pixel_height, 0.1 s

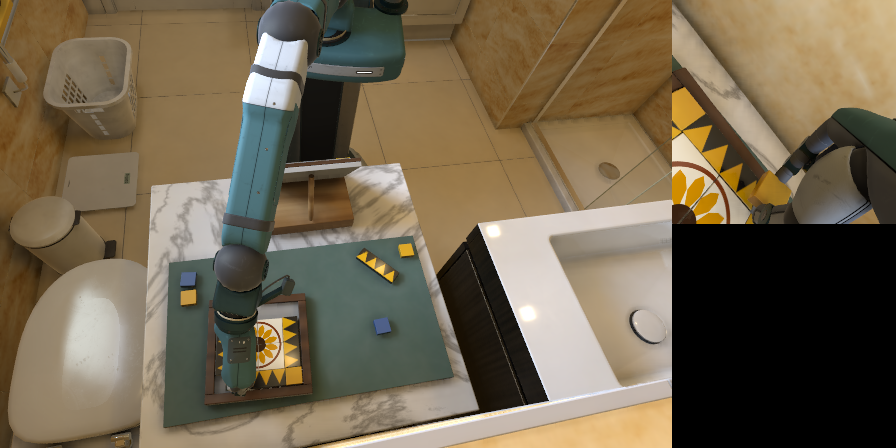R -109 750 115, -24 97 -4, 14 -1 -99, 14, tips 16 27 124, 15 67 126, 6 45 62. Base. Camera 822, 8 87 49, 100 -9 0

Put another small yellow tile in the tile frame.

R229375071499501500486t501507499i502493498m500500500 B500500500
